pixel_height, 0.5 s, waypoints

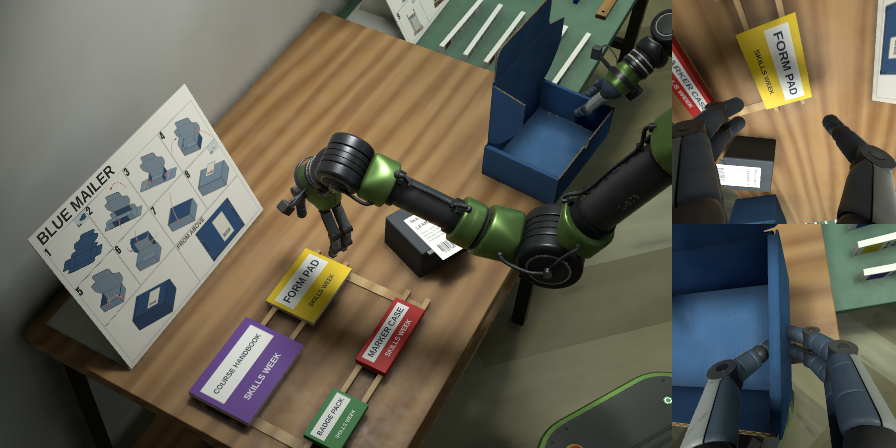R 507 1393 1492, -48 86 19, 54 11 83, 4, tips 0 -11 144, 12 9 146, -12 9 146. L -33 1304 1093, 0 100 0, -61 0 79, 87, tips 0 53 146, 12 -51 147, -12 -51 147. Base. Camera 1444, 0 76 65, 100 0 0

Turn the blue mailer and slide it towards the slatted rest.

R534132053500559500496t500522488i500482492m500481491 L275293120499474500539t500522500i500477500m500477500 B500500500
